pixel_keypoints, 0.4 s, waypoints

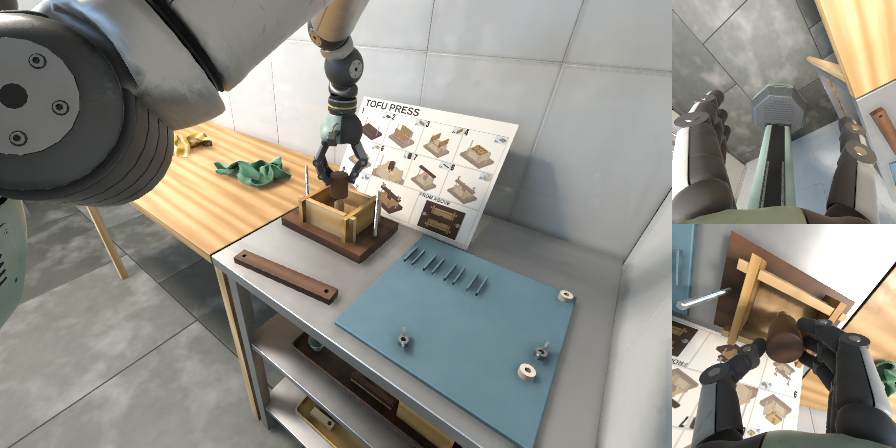R 8 -113 771, -3 83 56, -99 -11 11, 40, tips 0 -29 145, 23 23 146, 0 28 147, -23 24 146. L -499 -80 649, -1 83 55, 97 -12 19, 126, tips 0 76 145, 23 -74 147, 0 -74 147, -23 -74 147. Base. Camera 483, 0 -83 -55

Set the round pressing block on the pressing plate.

R505354503512430505493428503t500504499i500500500m500494498r500500500 L220347499288433500206444500 B500500500
